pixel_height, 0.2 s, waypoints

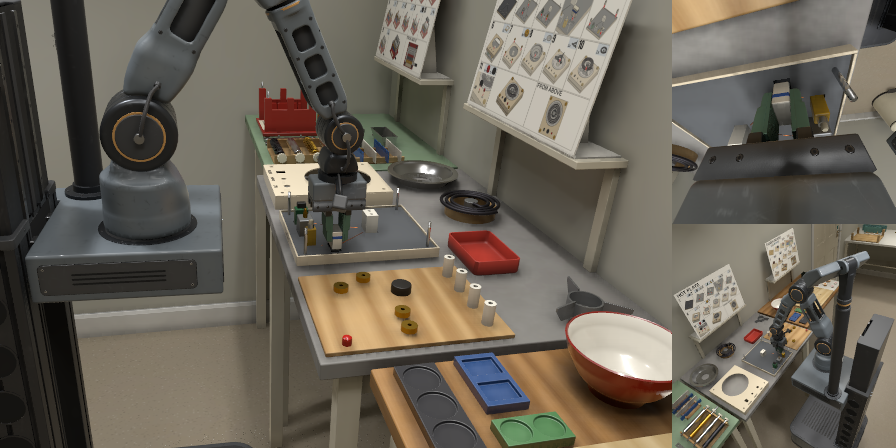R 19 450 1009, 1 100 0, -97 1 -22, 17. Base. Camera 501, 2 40 92, 100 -5 0

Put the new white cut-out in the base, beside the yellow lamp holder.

R334233046500500500483 B500500500
